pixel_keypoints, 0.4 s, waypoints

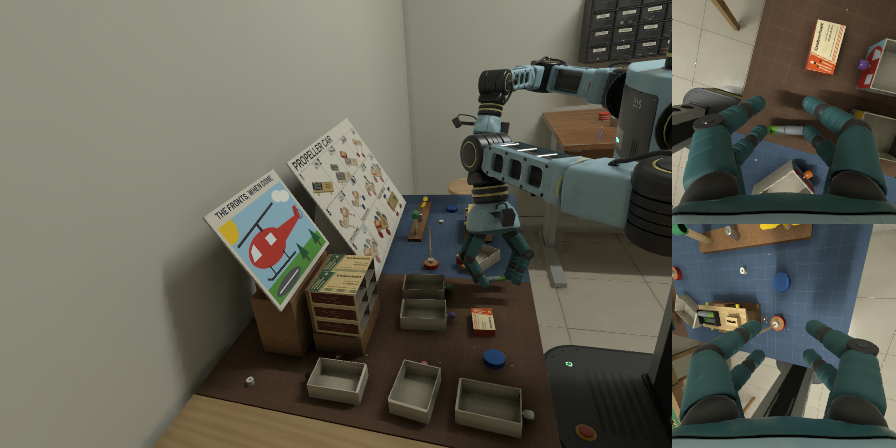R 384 -151 1032, -14 98 12, 32 -7 94, 44, tips 19 -31 131, 19 30 131, -19 30 131, -19 -30 131. L 289 93 693, 12 99 8, -99 11 9, 37, tips 19 27 131, 19 -27 131, -19 -27 132, -19 30 131. Base. Camera 450, -14 -90 -41

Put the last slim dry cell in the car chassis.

R650347501642413497641416504t500499500i500500500m500501500r500500500 L660425577635512611664522570t500501500i500500499m500505499r500494500 B500500500
